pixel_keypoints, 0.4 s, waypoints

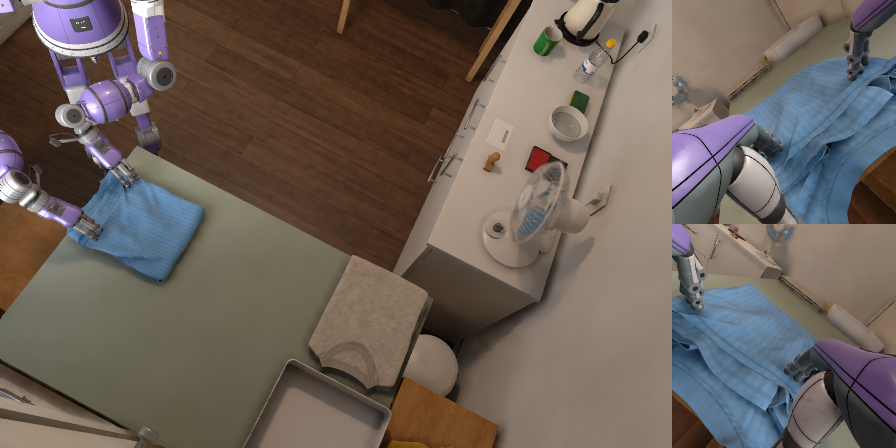R -758 2 1617, -1 44 90, 95 28 -12, 96, tips 15 -12 123, 21 105 124, 4 106 125, -12 107 121. L -689 -155 1700, -4 47 88, -83 -51 23, 96, tips 15 12 123, 21 -104 125, 4 -106 125, -13 -107 122. Base. Camera 2426, 16 -39 -91

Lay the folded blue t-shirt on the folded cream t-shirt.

R229475510231495510264511509t500500501i500500500m500500500r500500500 L267395511269416510295441508t500501501i500498500m500500500r500500500 B500500500
